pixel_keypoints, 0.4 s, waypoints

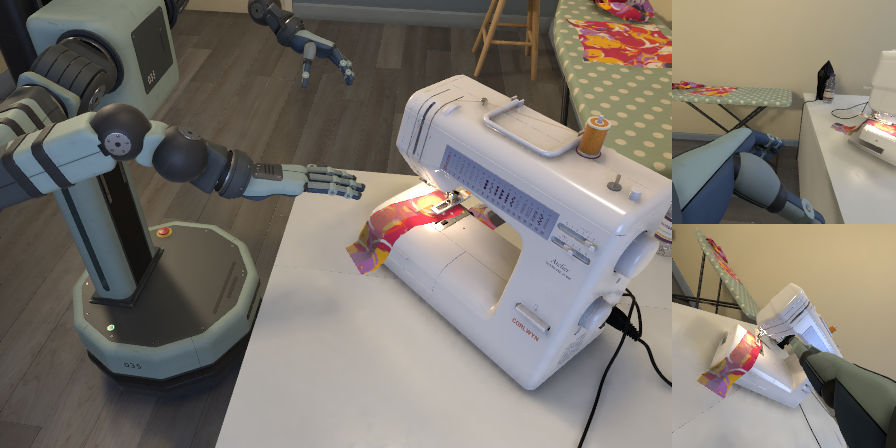R -43 -15 796, 37 65 66, 92 -36 -16, 25, tips 47 87 63, 22 120 81, 4 129 86, -15 122 82. L -17 -297 1130, 20 97 -10, -96 17 -23, 81, tips 13 10 103, 18 -89 104, 3 -89 105, -11 -90 102. Camera 1424, 0 -74 -67

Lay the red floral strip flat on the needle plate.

done
